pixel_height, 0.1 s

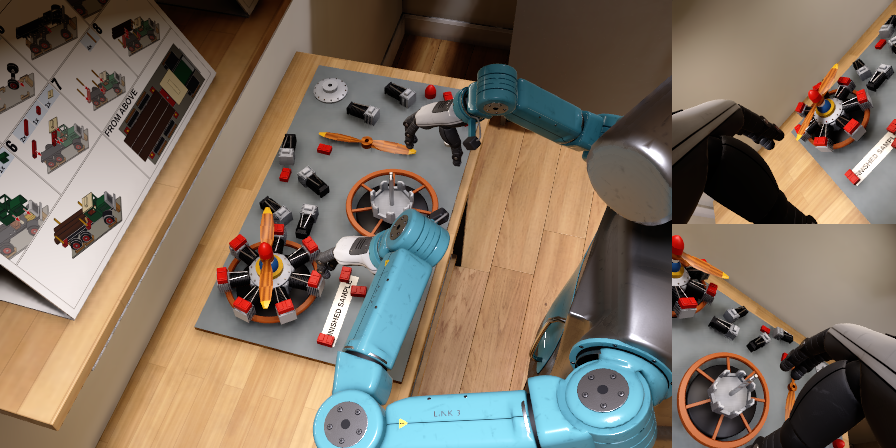R 104 1147 1002, 0 100 0, -84 0 54, 83, tips 15 -2 124, 21 95 126, 4 96 125. L -38 1107 694, 0 100 0, 90 0 -44, 96, tips 15 12 123, 21 -106 124, 4 -106 125. Base. Camera 1427, -6 81 59, 100 7 0

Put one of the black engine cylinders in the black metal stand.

R423177238500523500480t500512500i500489500m500488500 L360279320
